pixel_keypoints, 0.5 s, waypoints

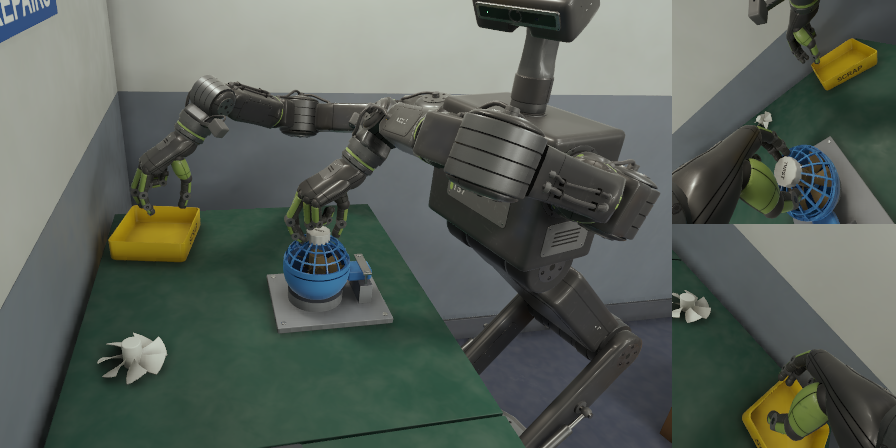R -325 -37 1023, -6 89 46, -89 16 -42, 44, tips 15 18 124, 23 76 125, 6 76 125, -10 40 66, -22 39 59. L -30 14 929, -5 89 45, 96 -8 27, 48, tips 15 -15 124, 24 -78 125, 6 -78 125, -10 -40 66, -21 -39 60. Camera 1381, 6 -89 -45

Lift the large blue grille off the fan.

R325380500348465501311473498t500500500i500500500m500500500r500500500l500500500 L485414499496520471469502527t500500500i500500500m500500500r500500500l500500500
